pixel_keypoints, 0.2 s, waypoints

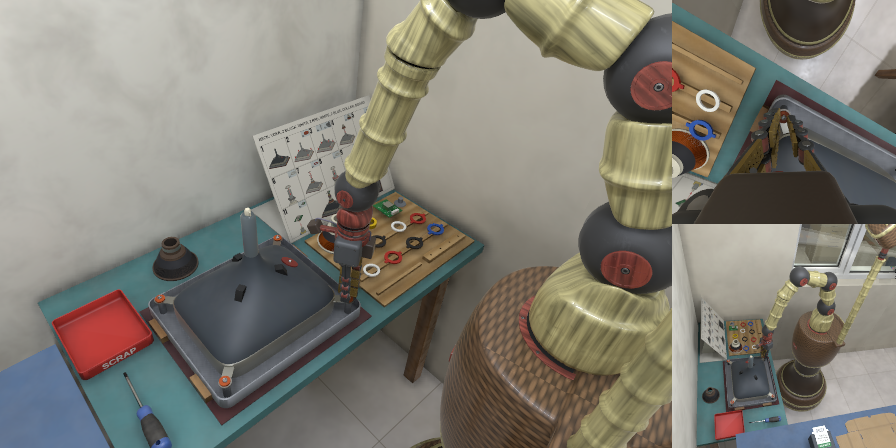R 24 151 1028, -5 77 63, -28 60 -75, 14. Base. Camera 834, 5 -77 -63

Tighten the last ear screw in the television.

R518521500516572503511591498 B500500500
